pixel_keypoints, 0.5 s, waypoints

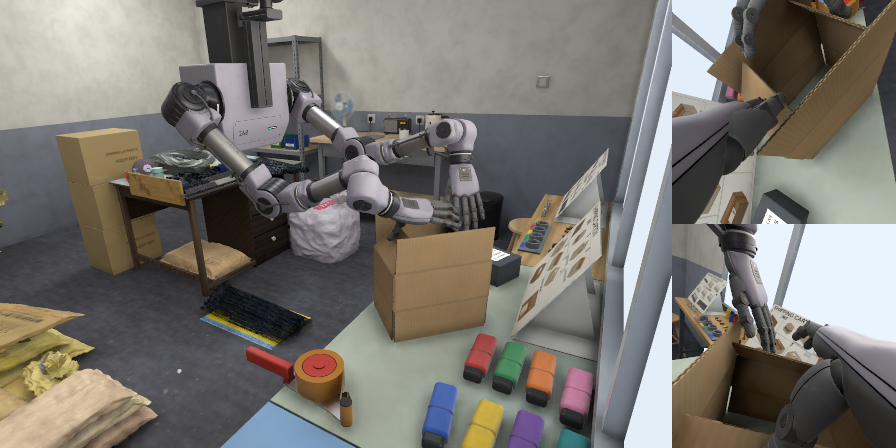R 224 17 1052, 34 68 65, 93 -33 -14, 96, tips 15 -38 107, 29 132 104, 5 133 105, -19 133 102, -45 125 81. L 341 -40 1190, 2 75 66, -3 -66 75, 30, tips 56 -104 74, 30 -143 97, 5 -153 102, -20 -145 98, -44 -122 85. Base. Camera 646, -3 -94 -35

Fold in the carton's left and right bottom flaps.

R593484520570537518612526533t500500500i500500500r500500500l500500501 L617440487606473498610495497t500500500i500500500m500501500r500500500l500500500 B500500500
